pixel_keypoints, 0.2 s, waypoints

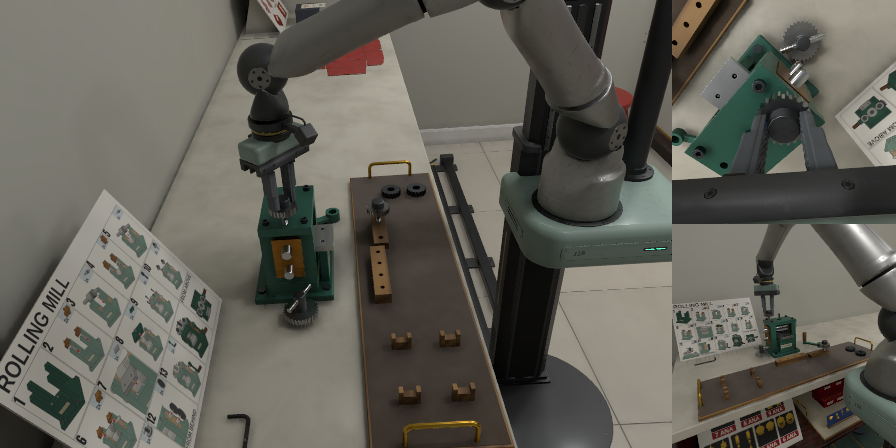R -92 -43 964, 7 83 56, -66 46 -59, 27. Base. Camera 718, -7 -83 -56

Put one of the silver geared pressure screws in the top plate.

R436368503450460494441468511 B500500500
